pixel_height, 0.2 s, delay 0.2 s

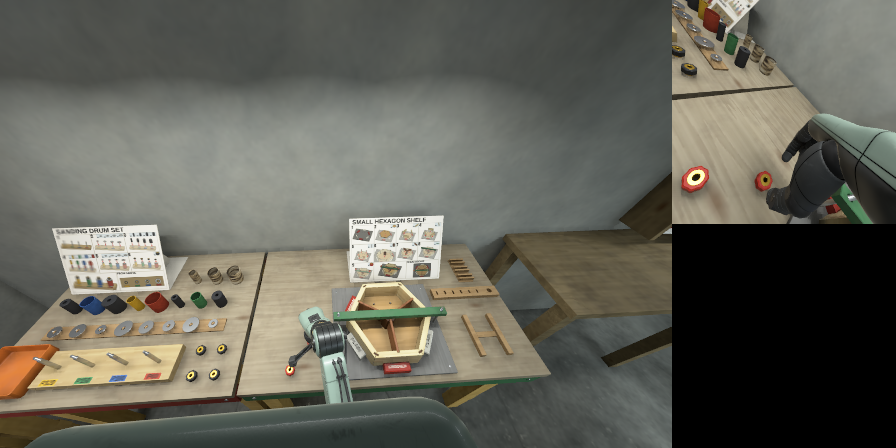R -86 821 325, 1 100 -1, -42 1 91, 29, tips 19 23 149, 19 90 150, 8 52 90, -13 48 80. Base. Head 86 42. Camera 902, 0 67 74, 100 0 0

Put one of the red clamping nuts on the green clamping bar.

R310338049500500501497t500502500i500497500m500500501r499500500 B500500500 E500500
